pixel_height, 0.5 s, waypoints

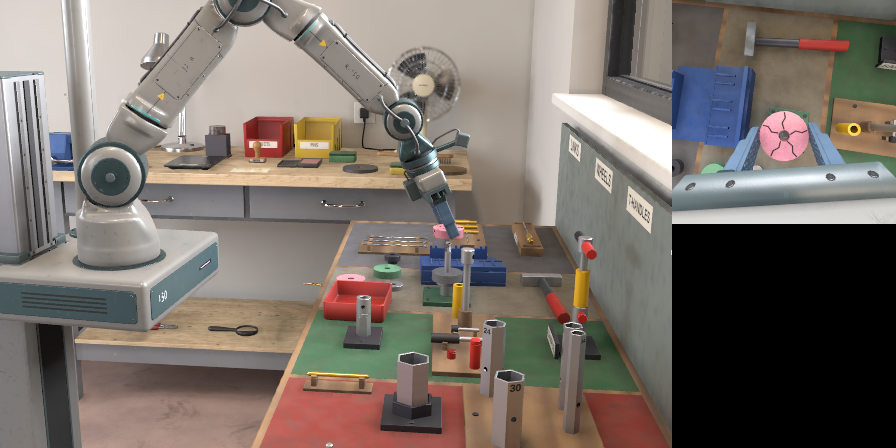R 211 378 1496, 41 91 4, 10 0 -99, 58. Base. Camera 522, 0 24 97, 100 0 0

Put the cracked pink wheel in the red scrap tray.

R375240130499520500490 B500500500
